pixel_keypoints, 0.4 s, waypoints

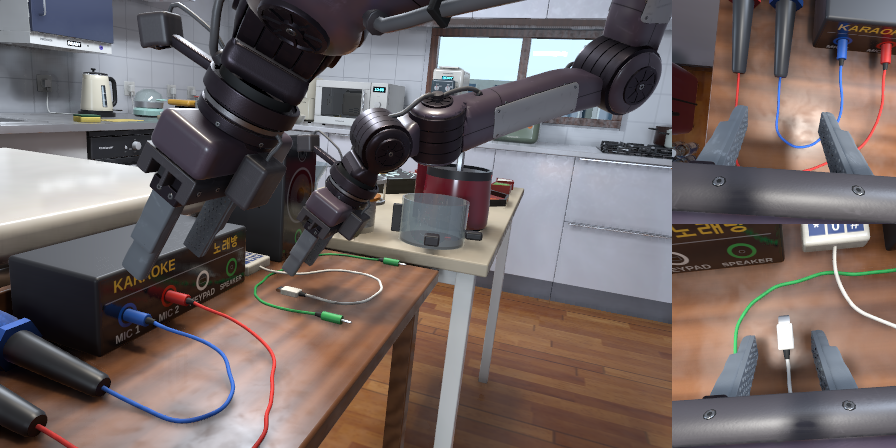R -50 52 740, -51 76 39, 40 -19 90, 46. L -133 20 419, -52 77 38, 39 -19 90, 60. Base. Camera 283, 7 -97 -23

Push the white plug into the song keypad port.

R503495516453597526468582504 L400351500 B500500500
